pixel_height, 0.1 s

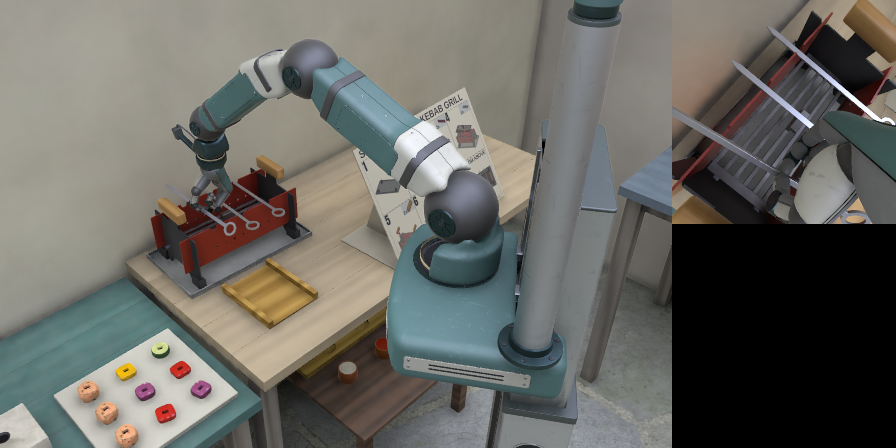R -330 900 1292, -52 79 -33, 59 61 53, 0, tips 18 37 106, 19 51 108, 7 44 66. Base. Camera 1042, -1 59 81, 100 2 0

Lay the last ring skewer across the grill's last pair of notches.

R200216137498509499500t500503499i500497499m500500500 B500500500
